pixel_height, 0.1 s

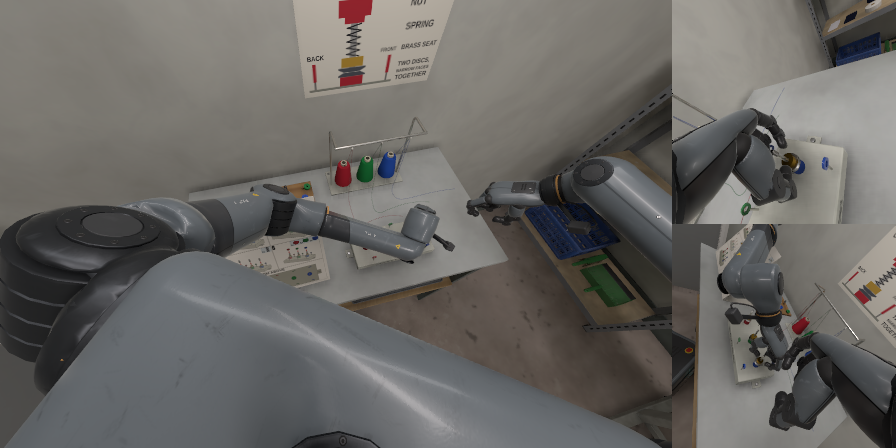R 390 519 297, 0 100 -1, -86 1 51, 19, tips 17 22 107, 26 71 109, 6 44 75, -13 40 66. L 273 676 338, 1 100 0, -51 1 -86, 14, tips 17 -25 108, 26 -66 109, 6 -45 70, -13 -41 63. Base. Head 22 62. Camera 741, 0 88 47, 100 0 0

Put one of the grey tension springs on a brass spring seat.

R483216222t500499500i500500500m500500500r500500500 L419226085500500500499t501499500i499500500m500501505r500500503 B500500500
